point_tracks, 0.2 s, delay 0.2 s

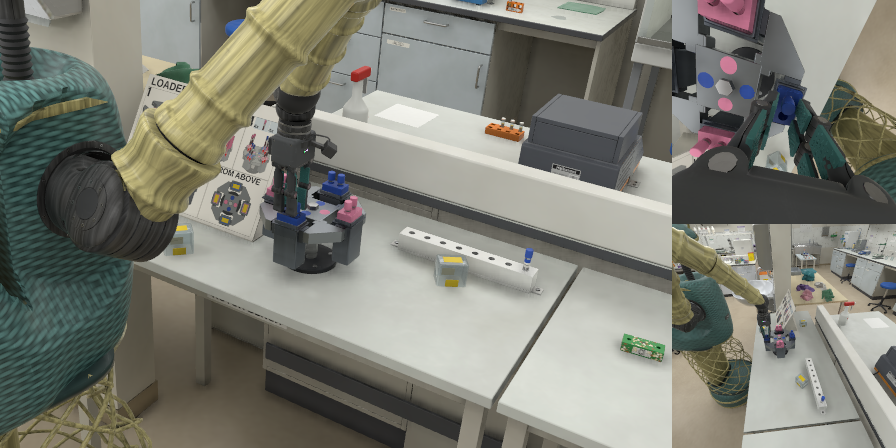R -91 -45 1596, -8 88 47, -50 37 -78, 25. Base. Camera 881, 7 -88 -46
0: (292.7, 144.8, 1.540)
1: (295.5, 196.7, 1.613)
2: (283.4, 204.5, 1.578)
base: (0.000, 0.000, 0.000)

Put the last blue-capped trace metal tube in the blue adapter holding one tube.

0: (292.8, 140.1, 1.535)
1: (295.7, 192.4, 1.608)
2: (283.5, 200.1, 1.573)
